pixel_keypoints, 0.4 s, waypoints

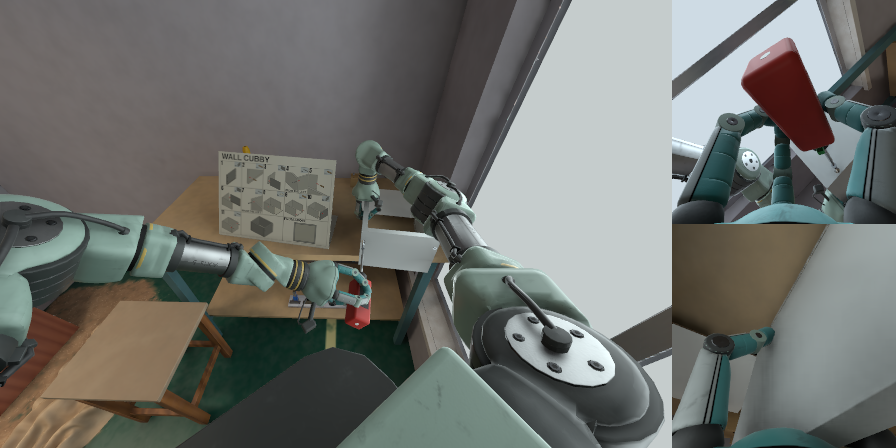R 102 -30 840, -1 76 65, -99 -11 12, 7, tips 0 -19 145, 4 6 145, -5 6 144. L 66 157 512, 88 32 35, -47 63 61, 24, tips 0 47 145, 7 -5 141, -2 -4 145. Base. Head -34 40. Camera 1379, 0 -76 -65

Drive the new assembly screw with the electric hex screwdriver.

R529451511536493507517490513t500540469i460473443m539474447 L480581504521606509534591499t500447474i468520462m533527458 B500500500
